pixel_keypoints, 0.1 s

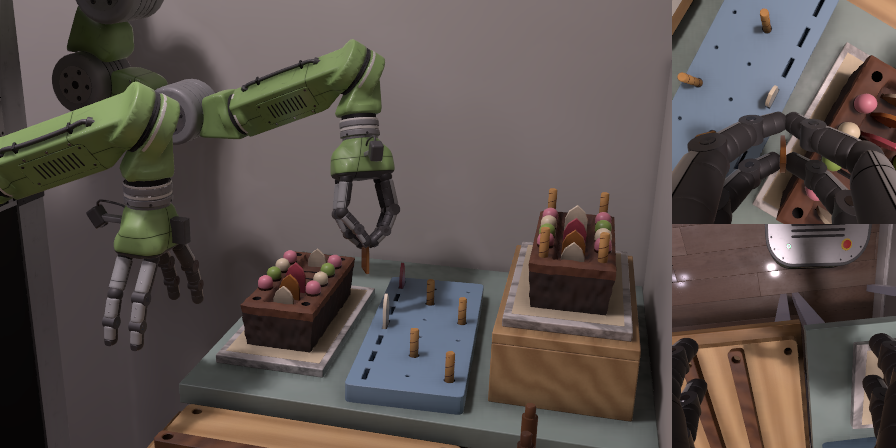R -231 115 1127, 0 95 32, 36 -30 89, 126, tips 18 -74 147, 18 74 147, -18 74 147, -18 -74 147. L 47 21 1309, 7 100 -2, -98 7 -21, 0, tips 18 6 146, 18 -5 146, -18 -9 147, -18 8 147. Base. Camera 587, 0 -95 -32

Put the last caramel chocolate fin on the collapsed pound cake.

R315501500289667500350601500 L502381498508500499520497503t500499499i500503499m500505498r500494498 B500500500
